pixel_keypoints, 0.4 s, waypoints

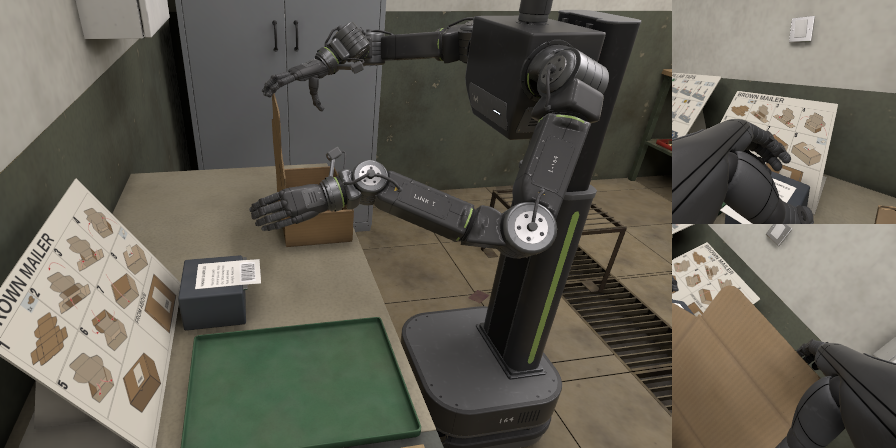R -97 -276 1113, -33 88 33, -82 -10 -56, 81, tips 13 -31 89, 18 110 90, 3 111 91, -11 111 88, -25 103 73. L -134 -26 890, -82 31 48, 48 -9 87, 46, tips 13 -8 104, 18 -66 105, 4 -66 105, -10 -66 102, -23 -67 91. Base. Camera 1398, 2 -86 -51

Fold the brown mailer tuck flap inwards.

R471253505472335503438321506t500500500i500500500m500500500r500500500l499503497 L479444501438476497418479505t500494500i500501500m500501500r500501500l500499500 B500500500
